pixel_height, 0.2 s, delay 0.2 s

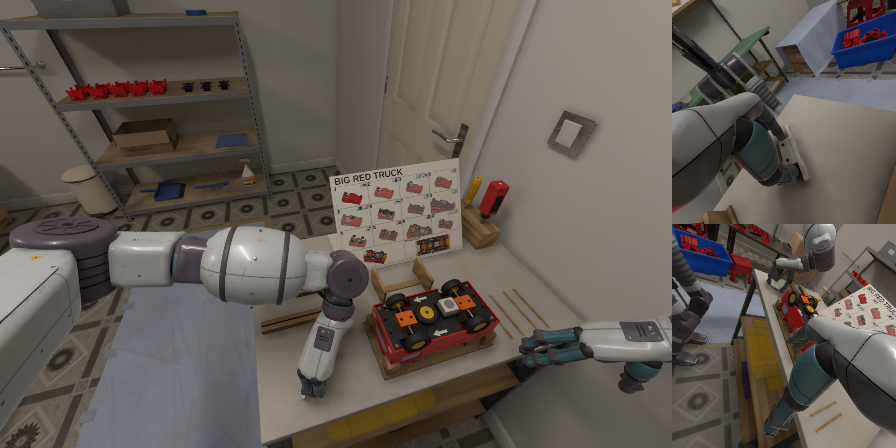R 458 546 203, 0 100 0, -93 0 36, 119, tips 18 -19 150, 31 140 150, 6 144 153. L -37 643 232, 0 100 -2, 30 1 95, 32, tips 21 -19 153, 22 -88 155, 8 -54 92. Base. Camera 664, 0 65 76, 100 0 0

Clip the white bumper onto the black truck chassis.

R577371118t500500501i500502500 L318375017500500500483t501483498i502514497m500501493 B500500500
